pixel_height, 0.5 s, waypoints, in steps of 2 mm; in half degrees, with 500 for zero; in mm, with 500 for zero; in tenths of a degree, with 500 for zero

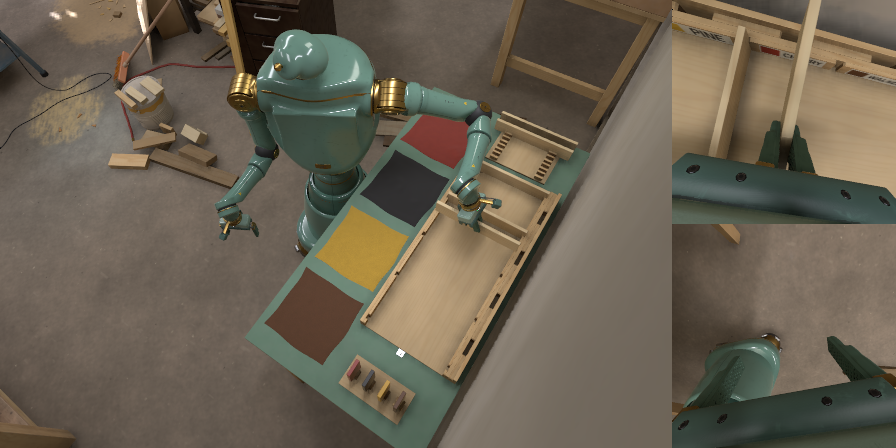R -535 1675 837, 0 100 0, -99 0 12, 110. L 344 1486 727, 31 92 -22, -57 0 -82, 11. Base. Camera 2396, -8 89 45, 100 9 0

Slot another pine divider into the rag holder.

R241232361500500500500 L465246446500500501489 B500500500
